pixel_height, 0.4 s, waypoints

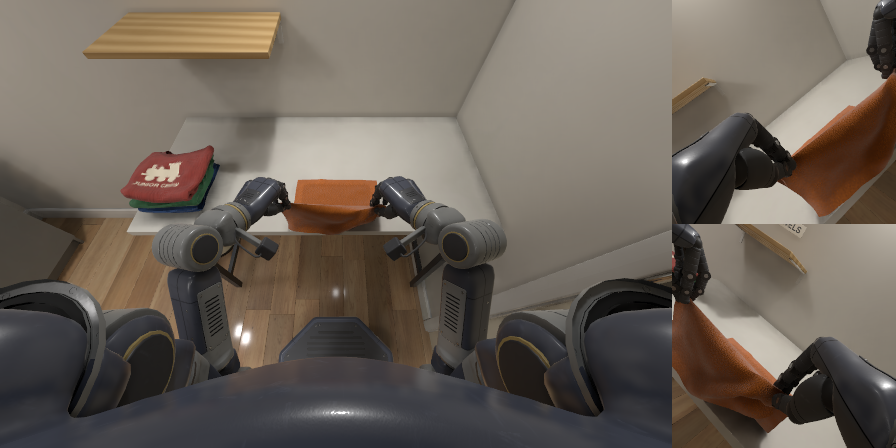R 95 438 303, -25 90 35, -34 -42 84, 2, tips 13 36 125, 19 52 126, 5 53 127, -13 48 122, -28 49 109. L -120 438 303, 23 90 36, -29 42 -86, 0, tips 11 -45 124, 20 -47 125, 4 -60 127, -13 -48 122, -27 -49 109. Base. Head 0 60. Camera 585, 0 87 50, 100 0 0

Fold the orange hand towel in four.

R375206144500500500498t505531486i501481492m499489494r500500500l500500500 L284206144500500500500t508471486i499515493m501514494r500500500l500500500 E500499
